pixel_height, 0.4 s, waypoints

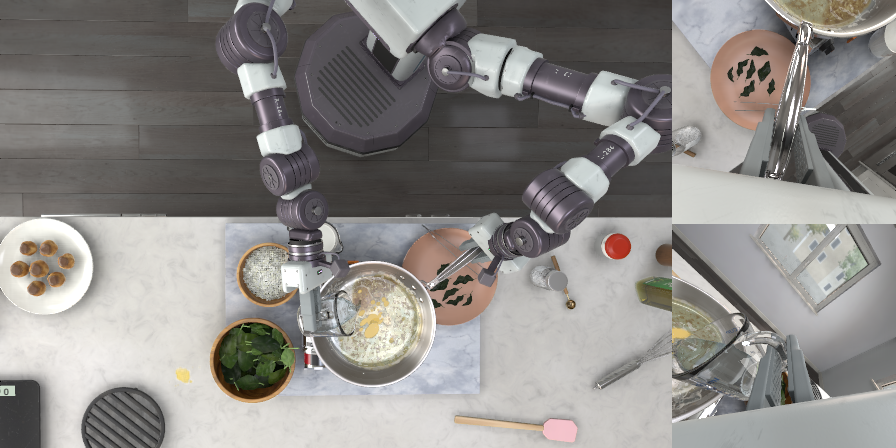R -8 940 -216, 9 14 -99, -48 -86 -16, 9. L 313 1055 -81, -26 94 -22, -66 0 76, 23. Camera 1228, 4 100 -2, 100 -4 0

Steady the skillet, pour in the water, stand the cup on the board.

R317329288496498511491 L467252174500500500477
